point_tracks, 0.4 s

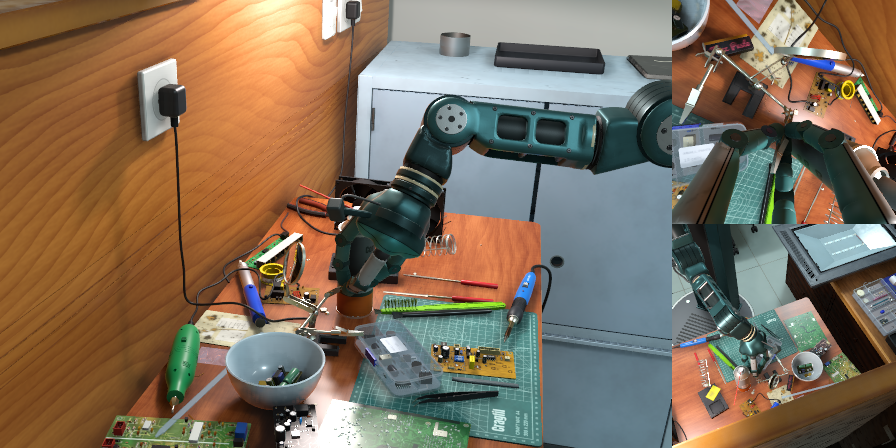R 21 77 1059, -46 69 56, 17 -55 82, 1, tips 0 -9 152, 9 5 152, -7 4 152. Camera 563, 3 -92 -40
0: (396.2, 218.3, 0.992)
1: (349.9, 285.7, 1.051)
2: (352.3, 276.1, 1.068)
3: (0.000, -0.009, 0.152)
4: (0.009, 0.005, 0.152)
5: (-0.007, 0.004, 0.152)

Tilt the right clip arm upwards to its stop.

0: (368.7, 199.9, 0.995)
1: (344.7, 279.3, 1.050)
2: (346.5, 270.5, 1.067)
3: (0.000, 0.003, 0.145)
4: (-0.008, -0.005, 0.141)
5: (0.009, -0.005, 0.141)
